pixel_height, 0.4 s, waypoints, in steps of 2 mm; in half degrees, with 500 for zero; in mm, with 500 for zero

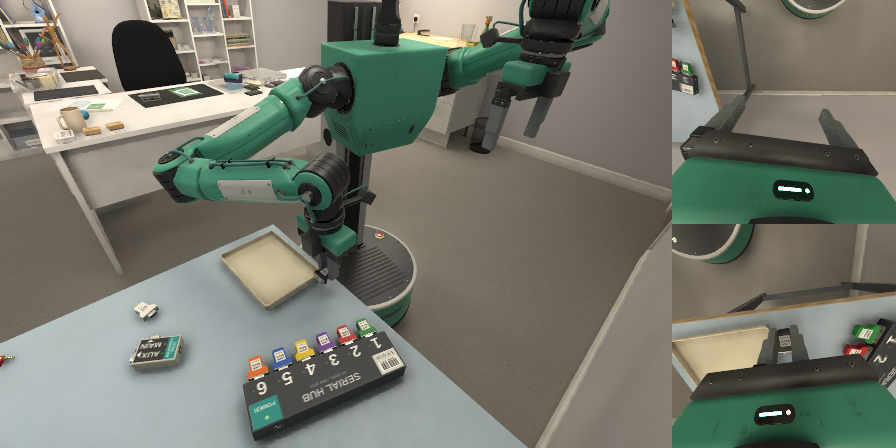R -2 452 448, 6 100 6, 69 0 -72, 18. L 321 206 548, 0 100 0, 86 0 52, 110. Camera 1300, 2 60 80, 100 -3 0

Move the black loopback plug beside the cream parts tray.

R334273419500506499482 L510134547500500500500
